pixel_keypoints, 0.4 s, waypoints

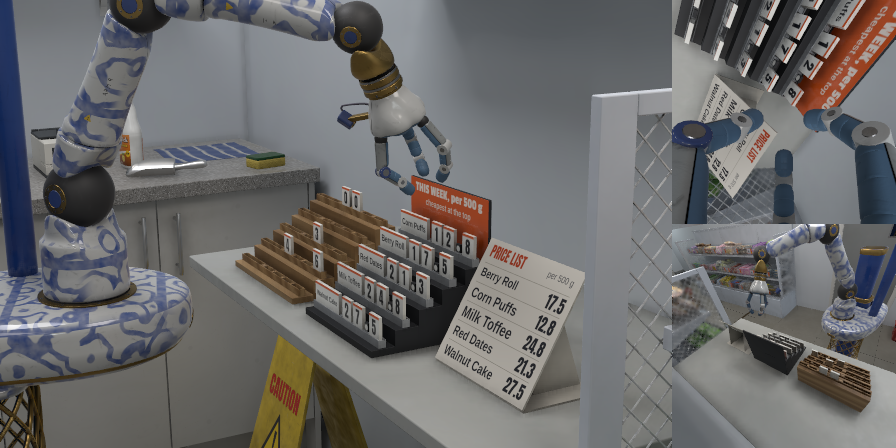R 133 -74 1553, 41 81 41, 79 -54 28, 42, tips 0 -30 147, 25 14 146, -25 14 146. Base. Camera 571, -2 -97 -24

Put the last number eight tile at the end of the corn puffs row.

R539316491549439489590398493t500491499i508505500m492504500 B500500500
